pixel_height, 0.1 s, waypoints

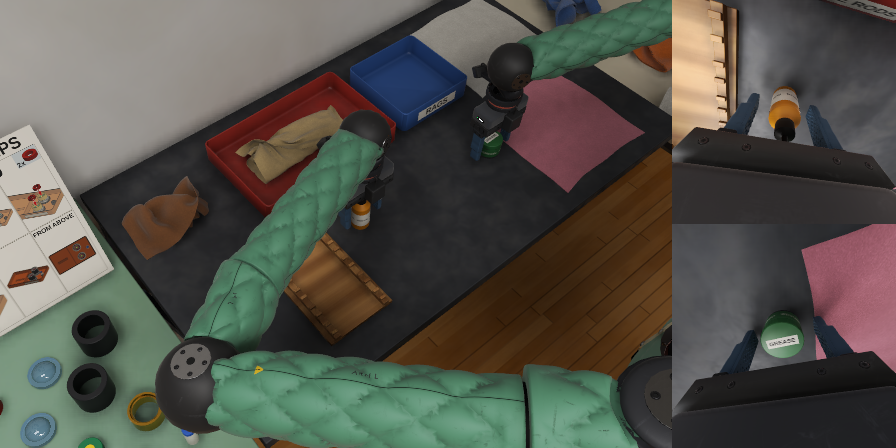R 323 1072 989, -1 100 0, 78 1 63, 78. L 47 1055 798, 0 100 -1, 78 1 63, 66. Base. Camera 1091, 0 81 59, 100 0 0

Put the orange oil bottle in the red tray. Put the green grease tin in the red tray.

R489143019 L359211036500500501500 B500501500
